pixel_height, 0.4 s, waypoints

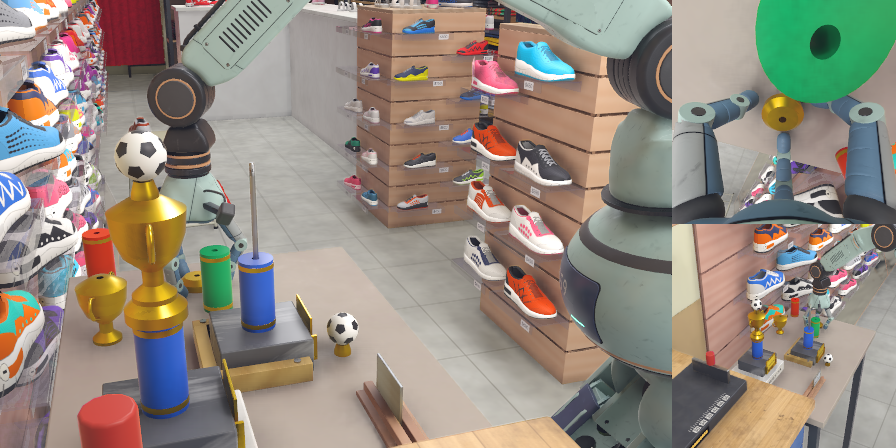R -194 394 888, 0 100 0, -99 0 -17, 62, tips 0 -39 146, 34 20 146, -34 19 146. Base. Camera 409, 0 34 94, 100 0 0

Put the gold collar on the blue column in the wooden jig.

R196276015500502500495t500504500i495498500m504498500 B500500500
